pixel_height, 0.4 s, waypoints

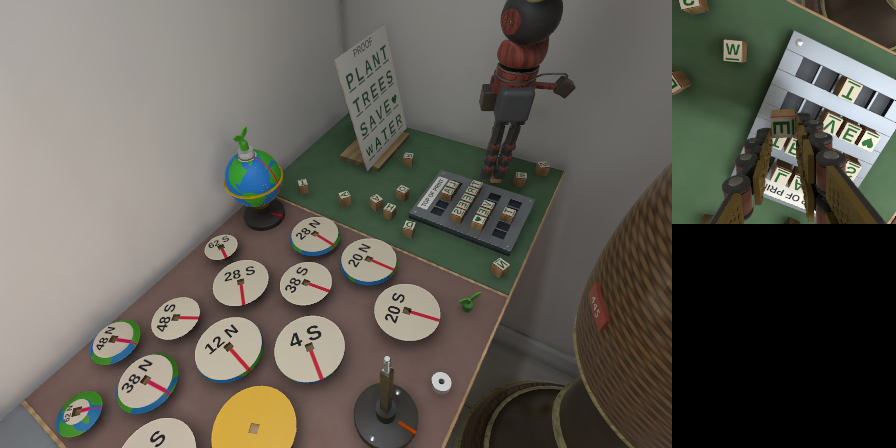R 269 509 627, 0 100 1, -13 1 -99, 21. Base. Camera 602, -6 72 69, 100 8 0

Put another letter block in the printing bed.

R504189091499414500492 B500500500
